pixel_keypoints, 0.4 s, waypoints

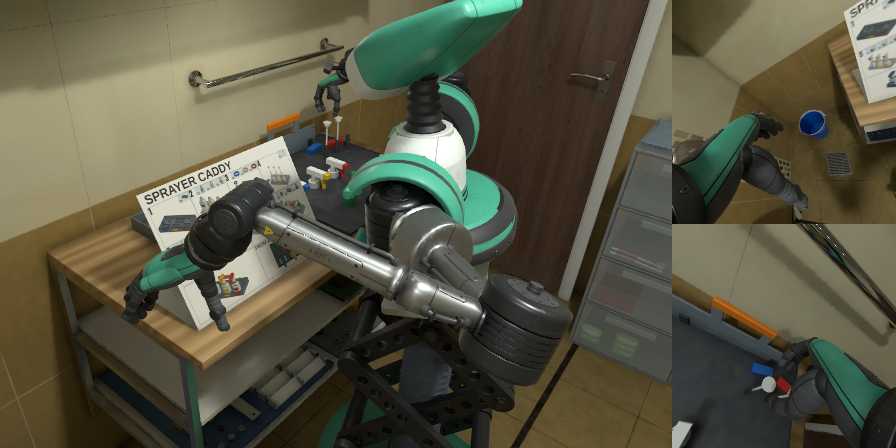R -25 -368 1805, -3 86 51, -69 -39 61, 47, tips 15 16 124, 24 77 125, 6 78 125, -10 41 66, -22 40 59. L -211 125 771, -4 86 52, 96 17 -22, 96, tips 15 12 123, 21 -106 124, 4 -106 125, -12 -107 122, -28 -104 102. Base. Camera 797, 4 -85 -52

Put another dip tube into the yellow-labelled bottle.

R502271525506328526494322522t500501500i500500500m500500500r500500500l500500499 L338525500
